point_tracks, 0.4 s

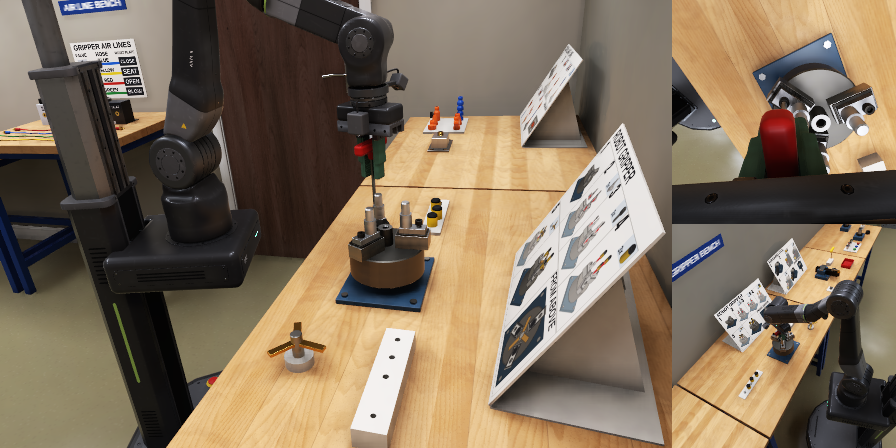R 67 -97 916, 9 91 41, 78 20 -59, 17. Base. Camera 495, -8 -91 -41
0: (367.9, 103.3, 0.867)
1: (363.4, 168.4, 0.927)
2: (380.3, 171.1, 0.905)
base: (0.000, 0.000, 0.000)

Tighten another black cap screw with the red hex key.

0: (368.1, 103.6, 0.867)
1: (371.5, 168.2, 0.926)
2: (372.5, 171.7, 0.908)
